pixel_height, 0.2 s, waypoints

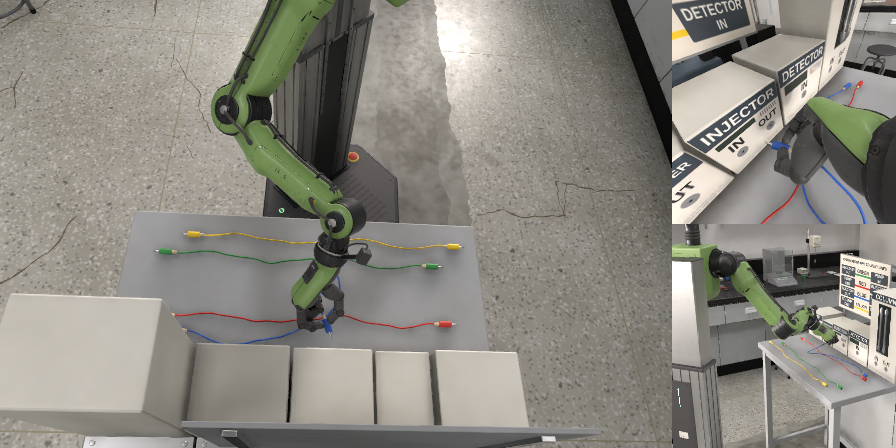R 61 938 268, 36 80 -48, -90 15 -42, 1, tips 18 34 108, 19 56 109, 7 45 63, -10 43 56. Base. Camera 1008, 8 88 46, 100 -9 0

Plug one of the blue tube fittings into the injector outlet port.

R319326066502518496499t504528480i506475480m500500500r500500500 B500500500
